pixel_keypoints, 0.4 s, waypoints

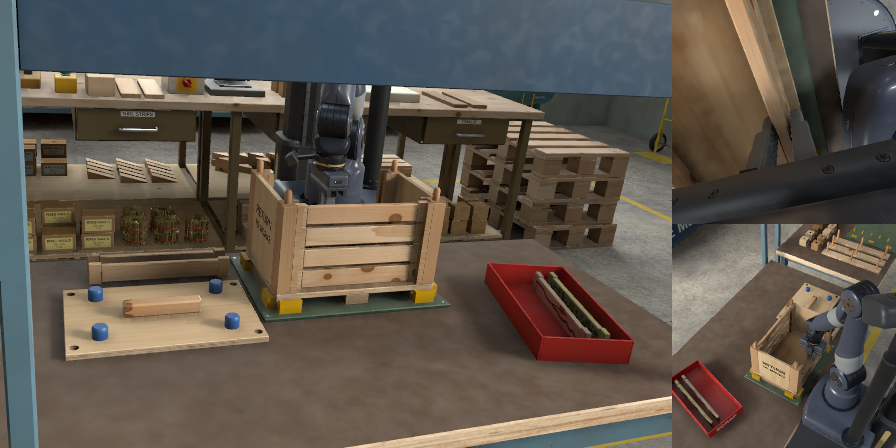R -25 -9 1590, -10 93 34, -35 -35 87, 16. Base. Camera 635, 10 -93 -34

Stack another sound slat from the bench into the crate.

R493413499492495495484484502 B500500500
